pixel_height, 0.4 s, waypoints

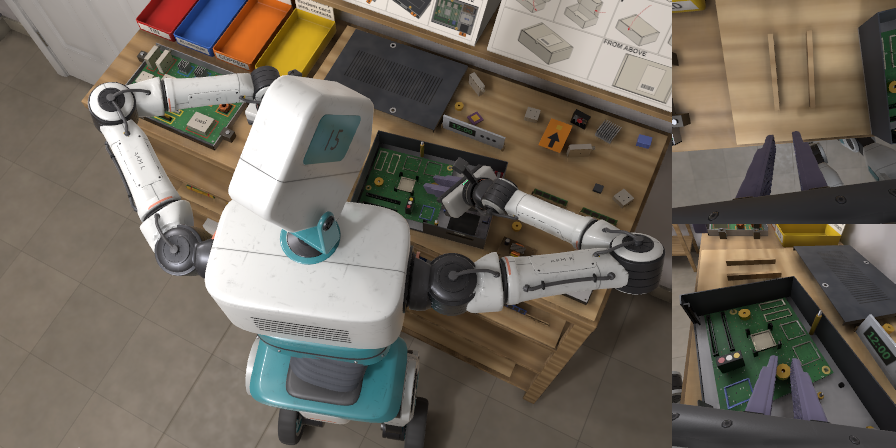R 93 1403 787, -46 71 54, 76 0 65, 20. L -250 1341 855, 0 100 -1, 91 0 -42, 26. Base. Camera 1448, -9 89 44, 100 10 0

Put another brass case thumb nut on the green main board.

R433184045499499499515 L286153107 B500500500
